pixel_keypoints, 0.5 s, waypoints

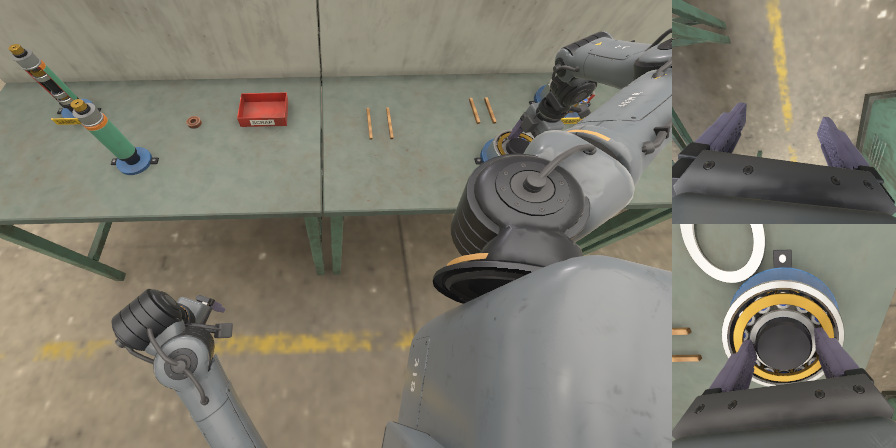R 556 -234 856, 0 44 90, 19 88 -43, 77. L -279 233 612, 0 44 90, -29 86 -42, 94. Base. Head -73 64. Camera 737, 0 -44 -90

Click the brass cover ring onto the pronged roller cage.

R715326473678356479695396473 L342650500 B500500500
